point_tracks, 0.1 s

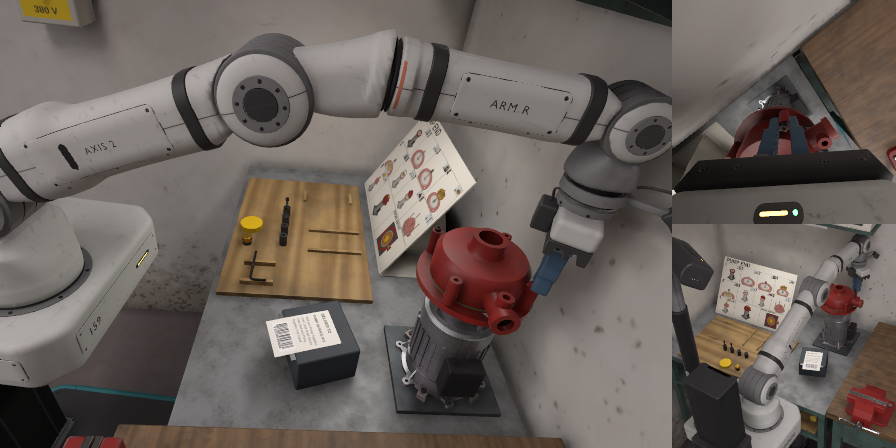R 278 76 548, -11 81 58, -50 46 -74, 14. Base. Camera 637, 11 -81 -58
0: (582.8, 204.9, 0.479)
1: (543.5, 272.4, 0.561)
2: (540.4, 286.7, 0.536)
base: (0.000, 0.000, 0.000)

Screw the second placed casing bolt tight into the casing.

0: (582.6, 205.0, 0.480)
1: (541.2, 274.3, 0.558)
2: (542.6, 284.3, 0.541)
